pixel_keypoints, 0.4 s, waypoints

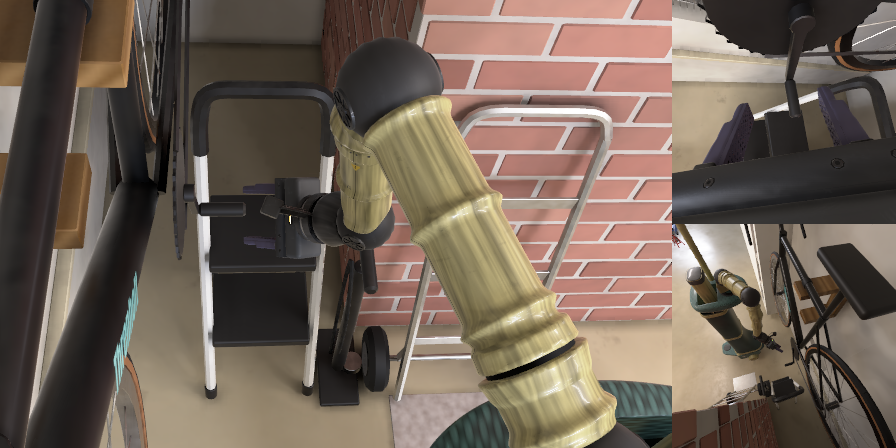R -123 -13 1199, -72 -4 69, -1 -100 -7, 64. Camera 2014, 10 -55 -83

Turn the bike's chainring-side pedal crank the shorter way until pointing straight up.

R439480625396514621394440622
